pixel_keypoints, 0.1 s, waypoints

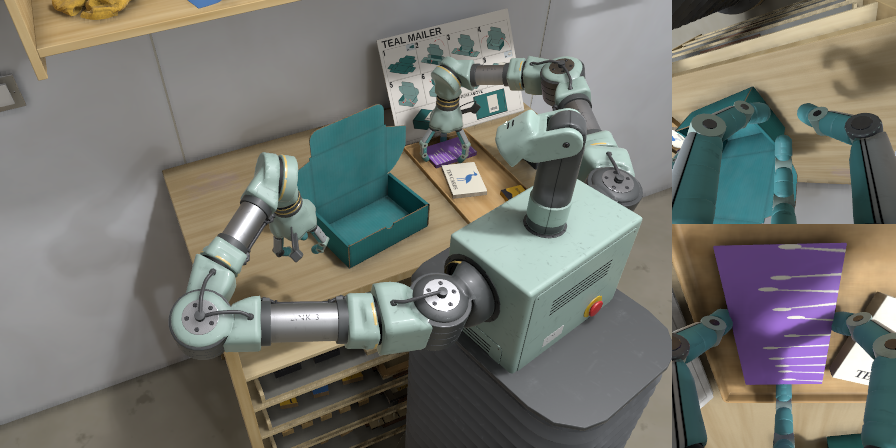R 299 -201 1718, 5 73 68, -12 68 -72, 93, tips 0 -57 147, 46 27 147, -46 26 147. L -65 43 1259, 17 52 84, -77 60 -22, 31, tips 0 23 147, 20 -12 147, -20 -12 147. Base. Camera 1061, -5 -73 -68

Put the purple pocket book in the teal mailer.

R609336500606375497606406503t500516499i482488497m518489497 L454483500457542500478517501t500501500i500500500m500500500 B500500500
